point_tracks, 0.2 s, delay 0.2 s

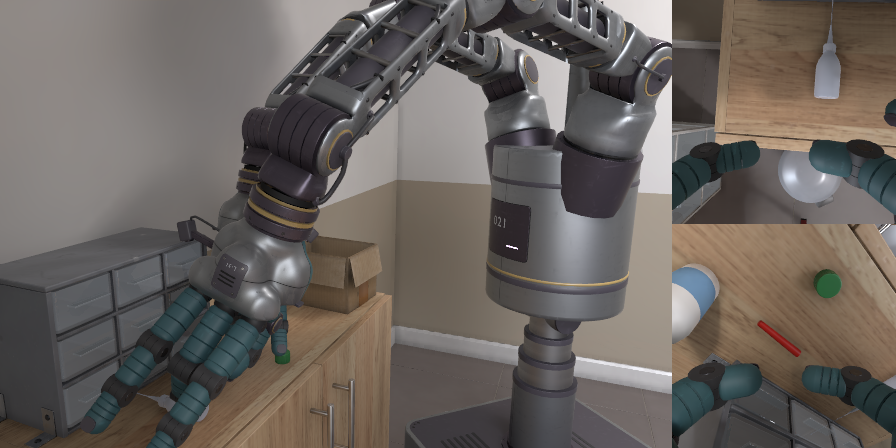R -180 175 954, -18 98 10, 35 16 -92, 37, tips 0 -36 208, 37 160 210, 0 29 209, -37 163 208. L -159 210 675, -38 89 25, 35 -11 93, 46, tips 0 39 208, 37 -164 206, 0 -36 211, -37 -164 206. Camera 442, 0 -98 -21
0: (247.4, 254.8, 0.942)
1: (233.8, 313.7, 0.980)
2: (239.2, 323.9, 0.927)
3: (0.000, -0.036, 0.208)
4: (0.037, 0.160, 0.210)
5: (0.000, 0.029, 0.209)
6: (-0.037, 0.163, 0.208)
10: (242.9, 306.7, 0.645)
11: (225.9, 375.8, 0.706)
12: (196.7, 396.4, 0.644)
13: (0.000, 0.039, 0.208)
14: (0.037, -0.164, 0.206)
15: (0.000, -0.036, 0.211)
16: (-0.037, -0.164, 0.206)

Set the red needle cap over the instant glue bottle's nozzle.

0: (249.0, 273.0, 0.950)
1: (234.3, 330.7, 0.988)
2: (240.0, 342.0, 0.932)
4: (0.037, 0.164, 0.206)
5: (0.000, 0.032, 0.210)
6: (-0.037, 0.165, 0.206)
10: (243.9, 307.1, 0.644)
11: (227.1, 376.2, 0.705)
12: (197.8, 397.0, 0.643)
13: (0.000, 0.038, 0.208)
